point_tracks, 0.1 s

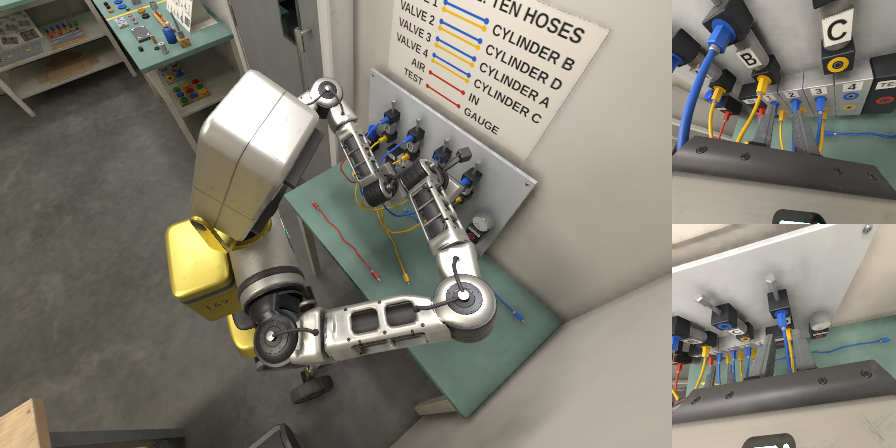R 305 -104 820, 64 -3 77, 59 67 -46, 25. L 205 -156 1003, 46 -36 81, 51 86 9, 25. Base. Camera 986, -5 -53 -84
0: (434.5, 179.6, 0.728)
1: (446.3, 177.8, 0.830)
2: (459.3, 188.3, 0.810)
10: (387.4, 183.4, 0.905)
11: (403.1, 179.8, 1.005)
12: (396.3, 167.5, 1.001)
base: (0.000, 0.000, 0.000)

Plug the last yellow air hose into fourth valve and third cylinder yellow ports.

0: (433.8, 179.7, 0.726)
1: (445.7, 177.9, 0.829)
2: (458.7, 188.4, 0.809)
10: (387.1, 182.8, 0.900)
11: (403.0, 179.2, 1.000)
12: (396.1, 166.8, 0.996)
